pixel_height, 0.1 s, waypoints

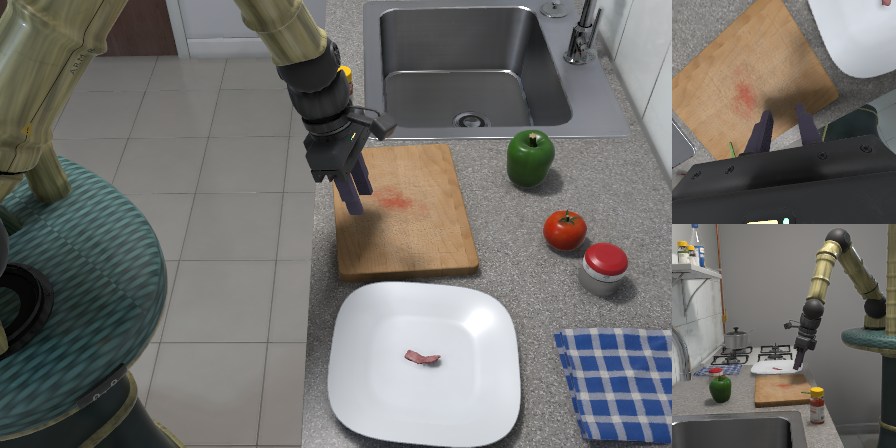R 12 678 701, 28 96 -10, -34 0 -94, 32. Camera 760, -2 72 69, 100 3 0

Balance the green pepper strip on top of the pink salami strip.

R345172083500495498500
